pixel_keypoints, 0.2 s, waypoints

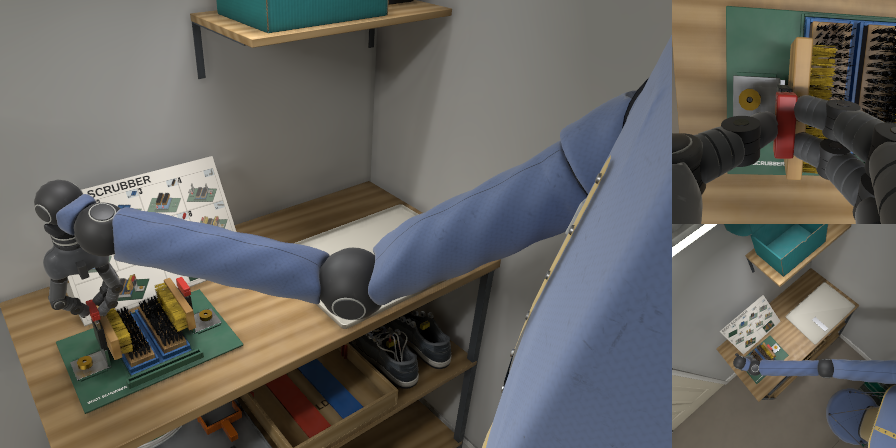R -487 162 1161, -7 76 65, 83 -32 46, 8, tips 0 -15 175, 15 16 177, -15 16 177. Base. Camera 901, 1 -86 -52

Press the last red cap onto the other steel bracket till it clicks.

R243560501251625504261619501t500530484i500474487m500473487 B500500500
